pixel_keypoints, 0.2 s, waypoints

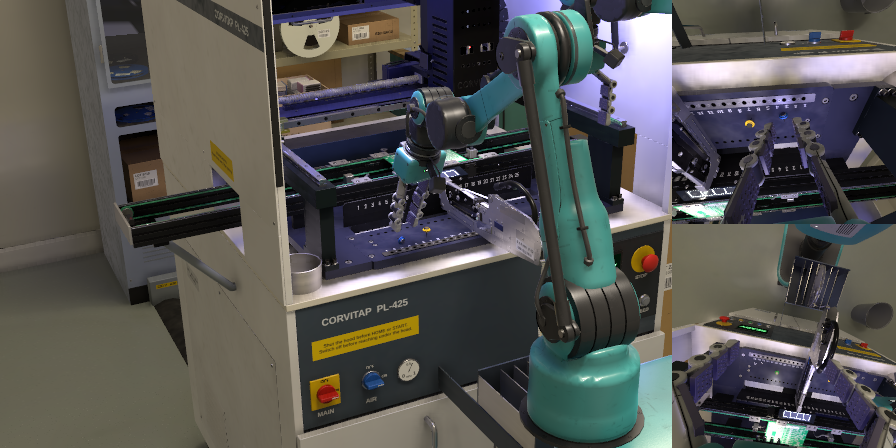R 428 -169 1761, 5 92 39, -92 20 -34, 116. L 132 -10 1865, -14 75 64, -84 25 -48, 27. Camera 1692, -5 -92 -40

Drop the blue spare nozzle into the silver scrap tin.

R739261500766350500704368500 L579422503557501503577492503
